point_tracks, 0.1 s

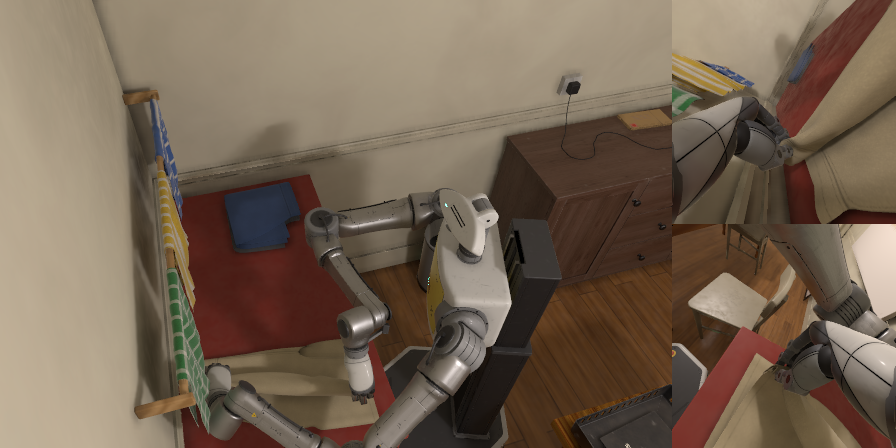R 75 458 1492, -2 55 83, 16 83 -54, 0, tips 18 48 132, 25 63 136, 7 62 135, -11 56 132. L -351 457 1550, -43 33 84, 1 93 -36, 0, tips 18 -48 132, 23 -65 137, 6 -61 135, -11 -55 131. Base. Camera 2328, 0 -68 -74
0: (365.1, 373.8, 1.392)
1: (361.4, 383.9, 1.498)
2: (362.7, 391.0, 1.487)
3: (0.018, 0.048, 0.132)
4: (0.025, 0.063, 0.136)
5: (0.007, 0.062, 0.135)
6: (-0.011, 0.056, 0.132)
10: (224.2, 377.4, 1.449)
11: (213.2, 384.7, 1.546)
12: (213.7, 377.6, 1.554)
13: (0.018, -0.048, 0.132)
14: (0.023, -0.065, 0.137)
15: (0.006, -0.061, 0.135)
16: (-0.011, -0.055, 0.131)
base: (0.000, 0.000, 0.000)

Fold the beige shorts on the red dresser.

0: (365.3, 381.4, 1.407)
1: (361.6, 390.8, 1.513)
2: (362.8, 397.9, 1.502)
3: (0.022, 0.079, 0.115)
4: (0.021, 0.039, 0.125)
5: (0.006, 0.050, 0.129)
10: (224.8, 381.2, 1.454)
11: (213.9, 387.7, 1.552)
12: (214.5, 380.5, 1.559)
13: (0.022, -0.080, 0.114)
14: (0.021, -0.038, 0.125)
15: (0.006, -0.050, 0.130)
